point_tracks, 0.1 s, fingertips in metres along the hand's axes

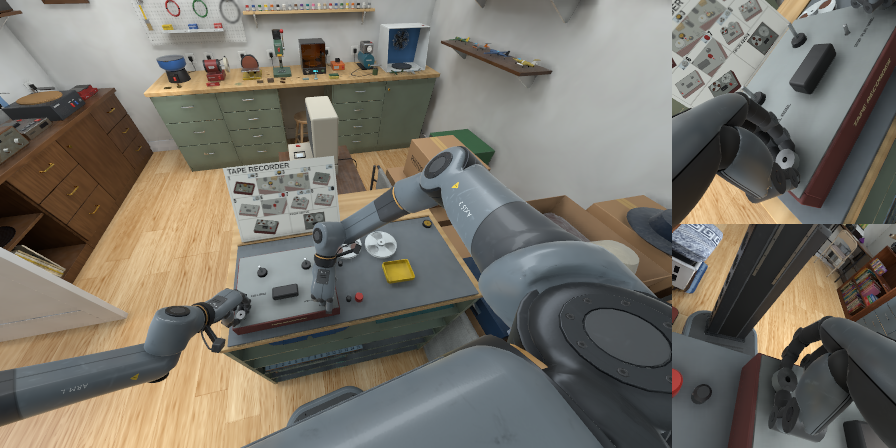R -25 237 703, -1 66 75, -16 74 -65, 9, tips 17 28 107, 25 63 109, 6 44 64, -13 42 57. L -280 266 656, 0 67 75, -30 71 -63, 17, tips 16 -30 123, 25 -64 124, 6 -63 124, -14 -59 121. Base. Head -19 49. Camera 752, 0 -66 -75
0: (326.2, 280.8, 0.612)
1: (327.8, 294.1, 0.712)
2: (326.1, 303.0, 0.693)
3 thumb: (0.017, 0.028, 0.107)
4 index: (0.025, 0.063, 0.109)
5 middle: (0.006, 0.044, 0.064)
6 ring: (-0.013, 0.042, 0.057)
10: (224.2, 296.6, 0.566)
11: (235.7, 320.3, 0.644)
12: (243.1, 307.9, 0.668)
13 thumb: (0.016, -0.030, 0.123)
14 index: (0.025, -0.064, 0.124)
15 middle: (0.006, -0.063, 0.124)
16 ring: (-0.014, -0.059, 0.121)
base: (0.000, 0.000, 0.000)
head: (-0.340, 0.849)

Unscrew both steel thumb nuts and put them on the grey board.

0: (325.9, 281.4, 0.611)
1: (326.0, 296.2, 0.708)
2: (328.0, 302.1, 0.695)
3 thumb: (0.018, 0.031, 0.106)
4 index: (0.026, 0.058, 0.107)
5 middle: (0.006, 0.045, 0.064)
6 ring: (-0.013, 0.041, 0.057)
10: (224.6, 296.8, 0.565)
11: (239.3, 317.7, 0.648)
12: (240.1, 309.8, 0.663)
13 thumb: (0.018, -0.039, 0.121)
14 index: (0.024, -0.058, 0.123)
15 middle: (0.006, -0.061, 0.124)
16 ring: (-0.014, -0.058, 0.121)
